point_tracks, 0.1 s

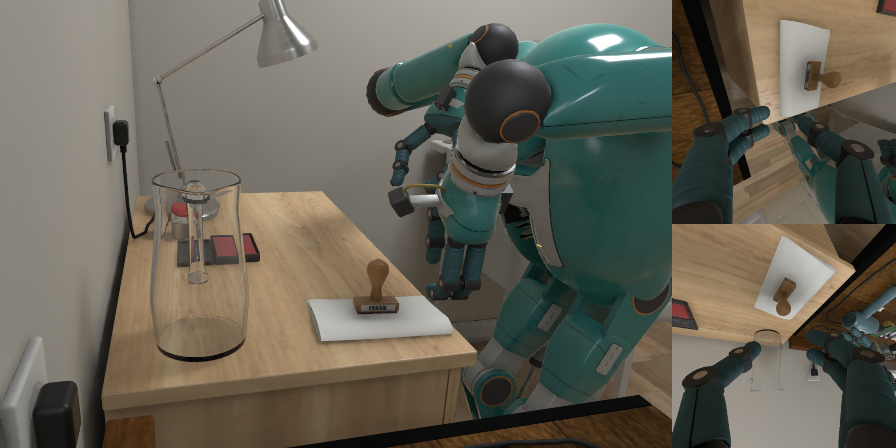R 116 -60 810, -50 85 -16, 66 26 -70, 50, tips 0 -35 145, 12 32 146, -12 33 146. L 120 53 664, -12 67 73, -11 -74 66, 31, tips 0 24 146, 12 -23 146, -12 -24 147. Camera 372, 5 -95 -31
0: (456.2, 111.1, 0.829)
1: (398.2, 175.5, 0.835)
2: (436.1, 185.8, 0.786)
3: (0.000, -0.035, 0.145)
4: (0.012, 0.032, 0.146)
5: (-0.012, 0.033, 0.146)
10: (467.9, 195.5, 0.576)
11: (433.1, 251.7, 0.680)
12: (443.3, 286.5, 0.647)
13: (0.000, 0.024, 0.146)
14: (0.012, -0.023, 0.146)
15: (-0.012, -0.024, 0.147)

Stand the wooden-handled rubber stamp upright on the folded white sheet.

done
